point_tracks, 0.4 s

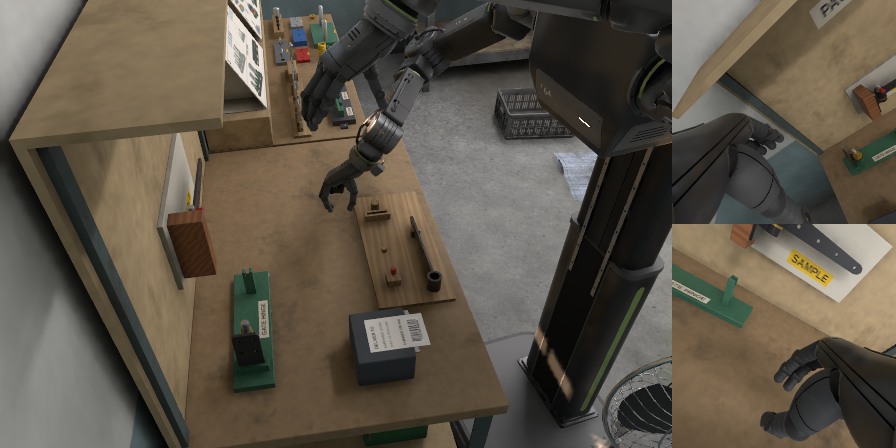R 10 -41 1271, 4 84 54, -99 -2 11, 31, tips 13 18 105, 20 61 106, 5 61 105, -9 34 56, -18 33 50. L 14 -149 715, 5 74 67, 96 -22 18, 81, tips 13 10 103, 18 -89 104, 3 -90 105, -11 -90 102, -24 -88 86. Base. Camera 941, -4 -74 -67
0: (337.0, 158.5, 1.206)
1: (350.3, 205.6, 1.268)
2: (328.2, 205.2, 1.274)
3: (0.013, 0.018, 0.105)
4: (0.020, 0.061, 0.106)
5: (0.005, 0.061, 0.105)
6: (-0.009, 0.034, 0.056)
7: (-0.018, 0.033, 0.050)
10: (342.1, 16.1, 0.635)
11: (382.1, 100.9, 0.724)
12: (308.2, 115.3, 0.706)
13: (0.013, 0.010, 0.103)
14: (0.018, -0.089, 0.104)
15: (0.003, -0.090, 0.105)
16: (-0.011, -0.090, 0.102)
17: (-0.024, -0.088, 0.086)
base: (0.000, 0.000, 0.000)

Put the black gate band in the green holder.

0: (371.3, 170.5, 1.192)
1: (383.7, 217.8, 1.252)
2: (361.1, 218.7, 1.254)
10: (342.8, 16.1, 0.634)
11: (382.6, 100.9, 0.724)
12: (308.7, 115.3, 0.705)
base: (0.000, 0.000, -0.001)
